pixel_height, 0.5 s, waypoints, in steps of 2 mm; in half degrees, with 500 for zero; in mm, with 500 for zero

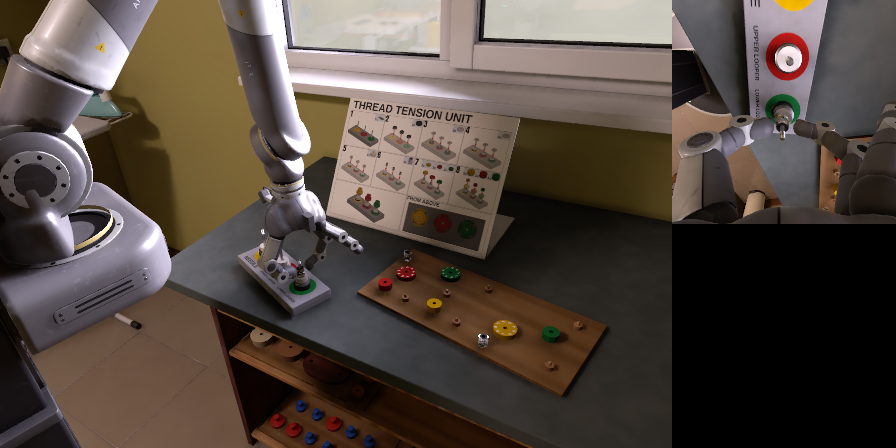R -121 584 805, 0 100 0, 80 0 61, 23, tips 0 -24 158, 30 122 160, 0 22 160, -30 121 160. Camera 1406, -5 51 86, 100 9 0

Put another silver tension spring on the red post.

R324260430500493500503t500499500i500503497m500501500r500503498
